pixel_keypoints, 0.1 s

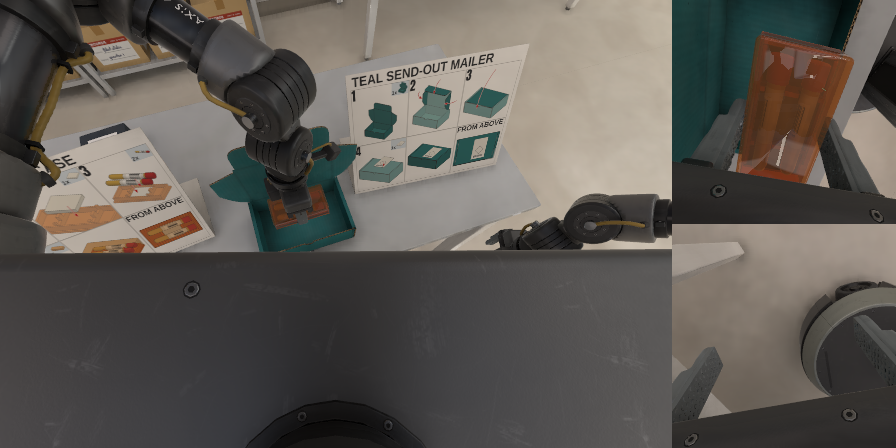R 426 106 750, 0 35 94, 1 94 -35, 110. L -80 -39 595, 0 35 94, 31 89 -34, 58. Base. Camera 1490, 0 -35 -94

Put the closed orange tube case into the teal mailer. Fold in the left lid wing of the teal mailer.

R685541500 L455439582466496571459458563 B500500500
